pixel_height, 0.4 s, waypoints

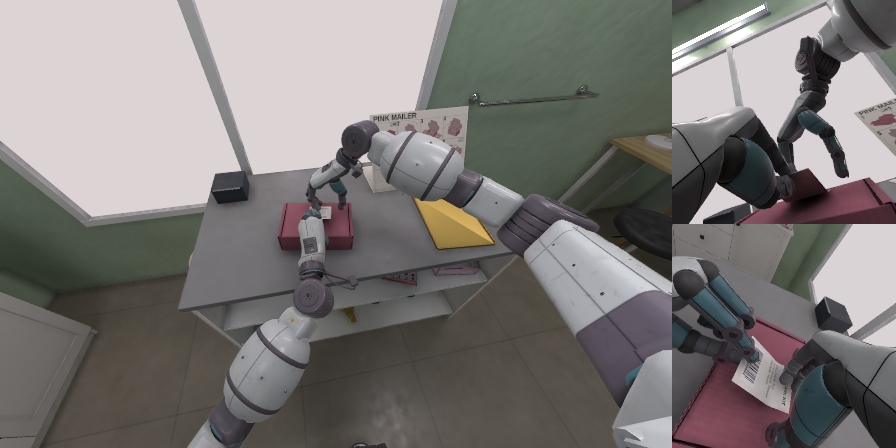R -23 529 551, 12 99 -3, -98 13 17, 57, tips 22 19 153, 30 97 154, 5 96 154. L -57 512 469, -1 44 90, 22 87 -43, 0, tips 22 -48 153, 25 -66 155, 9 -54 85. Base. Head -8 49. Camera 633, 0 75 66, 100 0 0

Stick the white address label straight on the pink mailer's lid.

R328207090500500500501t500500500i500500500m500500500 L317219118500500500500t500498500i500504499m500500500 B500500500
